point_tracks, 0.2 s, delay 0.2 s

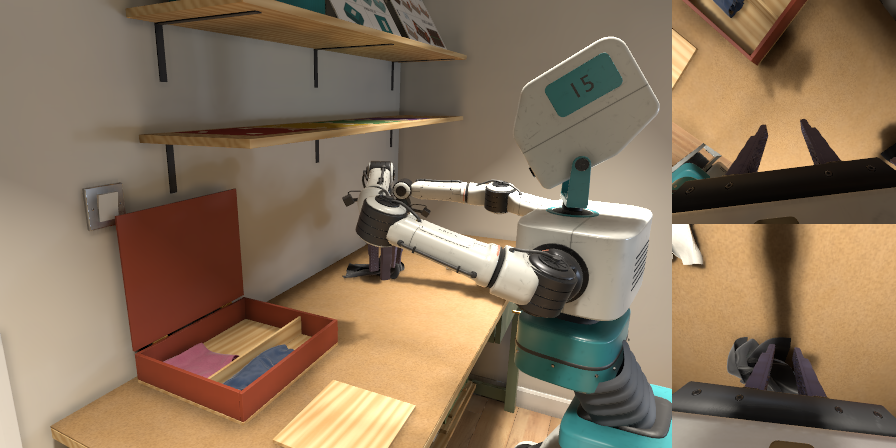R 201 129 1659, -7 94 33, -54 24 -81, 34. L 115 123 1273, 1 97 25, -34 -23 91, 61. Base. Camera 596, -1 -97 -25
0: (397.5, 227.8, 1.620)
1: (396.8, 258.3, 1.681)
2: (390.0, 263.0, 1.637)
10: (378.9, 225.8, 1.244)
11: (372.2, 265.1, 1.310)
12: (385.1, 274.8, 1.236)
base: (0.000, 0.000, 0.000)

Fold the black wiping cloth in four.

0: (397.4, 228.6, 1.621)
1: (396.6, 259.0, 1.682)
2: (389.9, 263.7, 1.638)
10: (378.8, 225.8, 1.243)
11: (372.1, 265.0, 1.310)
12: (385.1, 274.8, 1.236)
